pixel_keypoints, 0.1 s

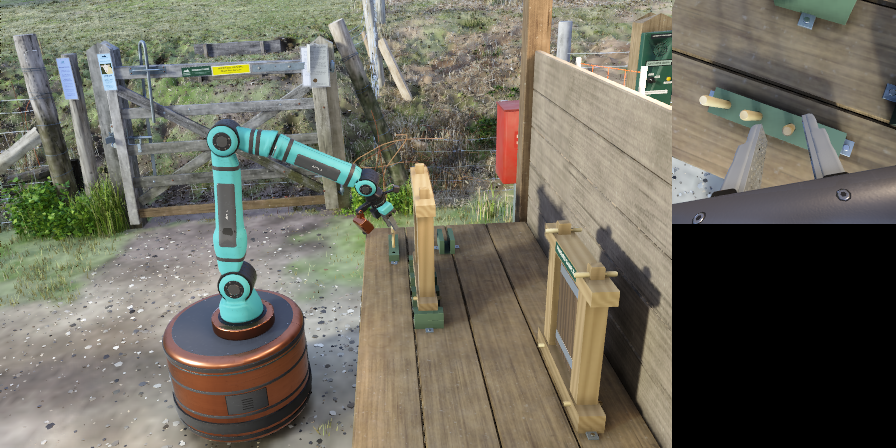R 222 5 2283, 47 72 51, 46 30 -84, 35. Base. Camera 1011, -8 -92 -38

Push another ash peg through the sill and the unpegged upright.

R542468501551498501559505501 B500500500
